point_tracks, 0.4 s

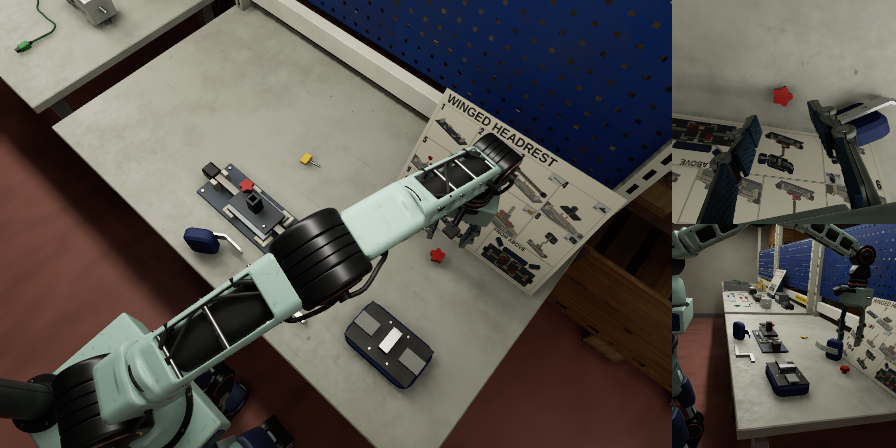R 242 24 927, -1 44 90, -95 -28 12, 59. Base. Camera 1830, 0 -44 -90
0: (462.7, 207.8, 0.819)
1: (465.5, 239.1, 0.922)
2: (429.2, 228.8, 0.932)
base: (0.000, 0.000, 0.000)

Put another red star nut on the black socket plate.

0: (459.0, 215.2, 0.847)
1: (462.1, 244.7, 0.950)
2: (426.9, 234.7, 0.960)
